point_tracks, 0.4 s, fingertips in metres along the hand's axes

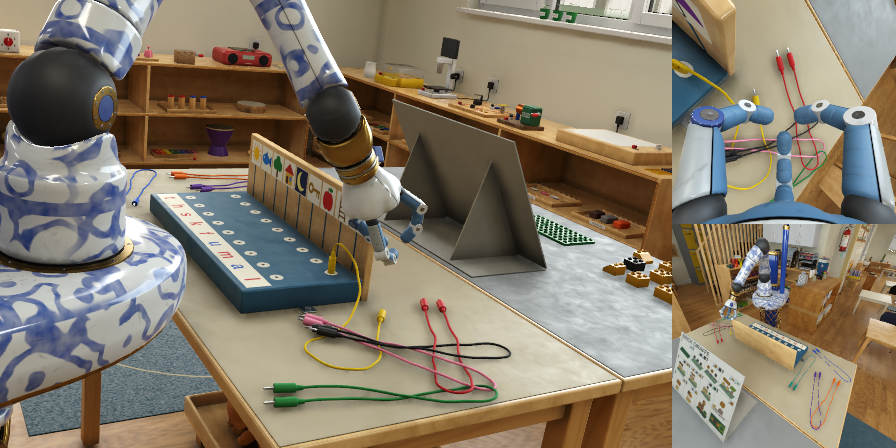R 91 36 1168, 38 73 57, 72 15 -68, 26, tips 0 -21 133, 18 10 133, -18 11 132. Base. Camera 1244, 12 -95 -30
0: (366.6, 187.1, 1.100)
1: (382.9, 244.3, 1.183)
2: (406.4, 249.5, 1.152)
3 thumb: (0.000, -0.021, 0.133)
4 index: (0.018, 0.010, 0.133)
5 middle: (-0.018, 0.011, 0.132)
base: (0.000, 0.000, 0.000)

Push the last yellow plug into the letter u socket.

0: (370.7, 203.1, 1.084)
1: (376.8, 251.1, 1.182)
2: (393.3, 268.3, 1.150)
5 middle: (-0.019, 0.011, 0.132)
